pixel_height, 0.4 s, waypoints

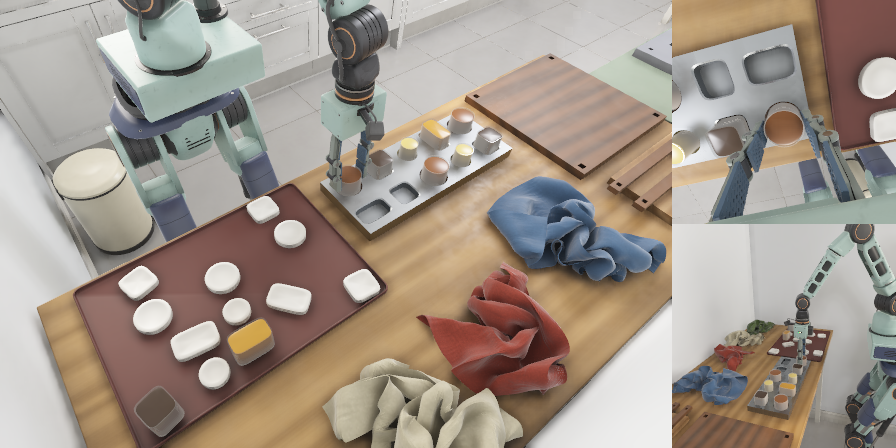R 37 611 609, -1 100 -1, -79 -1 -62, 51. Base. Camera 669, 2 78 62, 100 -2 0

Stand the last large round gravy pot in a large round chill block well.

R348173057500500500510 B499500500
